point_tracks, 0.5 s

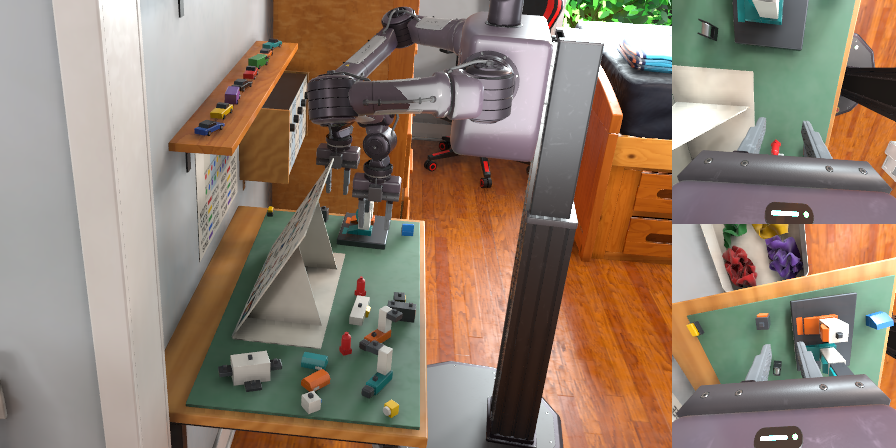R 3 -96 2061, -3 89 45, 98 12 -16, 36. L 93 -2 1840, -4 90 44, 99 10 -11, 51. Base. Camera 954, 4 -89 -45
0: (337.6, 146.5, 2.008)
1: (326.1, 186.7, 2.066)
2: (346.2, 188.9, 2.057)
10: (376.5, 176.7, 1.787)
11: (387.7, 223.7, 1.836)
12: (358.8, 220.7, 1.844)
base: (0.000, 0.000, 0.000)

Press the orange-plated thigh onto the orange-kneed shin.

0: (324.9, 157.5, 2.054)
1: (313.6, 196.3, 2.113)
2: (333.2, 198.8, 2.103)
10: (376.6, 176.8, 1.787)
11: (387.8, 223.7, 1.836)
12: (358.8, 220.7, 1.844)
